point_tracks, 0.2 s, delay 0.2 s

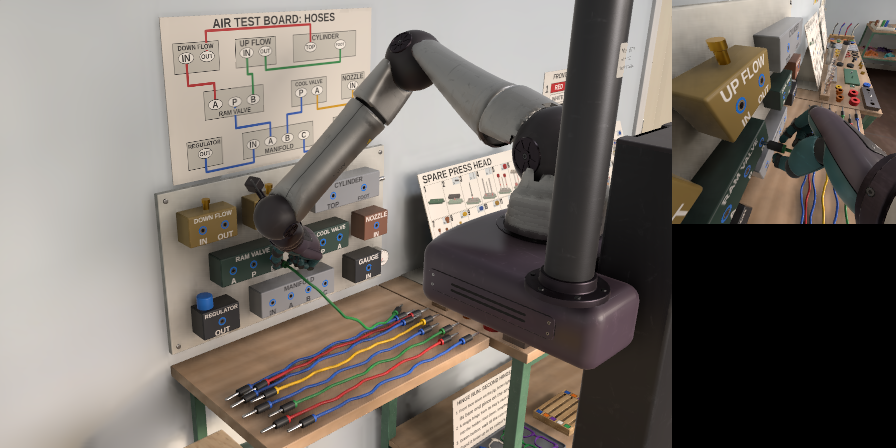R -104 76 1379, -39 60 70, 75 -23 62, 9, tips 15 30 124, 16 64 126, 6 43 74, -10 41 66, -22 39 59. Base. Camera 1604, 0 -94 -35
0: (304.8, 225.1, 1.296)
1: (277.6, 263.0, 1.370)
2: (289.2, 259.2, 1.388)
3: (0.015, 0.030, 0.124)
4: (0.016, 0.064, 0.126)
5: (0.006, 0.043, 0.074)
6: (-0.010, 0.041, 0.066)
7: (-0.022, 0.039, 0.059)
base: (0.000, 0.000, 0.000)

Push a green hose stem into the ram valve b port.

0: (304.6, 224.9, 1.295)
1: (279.1, 262.4, 1.372)
2: (287.3, 259.7, 1.385)
3: (0.015, 0.035, 0.124)
4: (0.016, 0.056, 0.125)
6: (-0.010, 0.040, 0.066)
7: (-0.021, 0.039, 0.059)
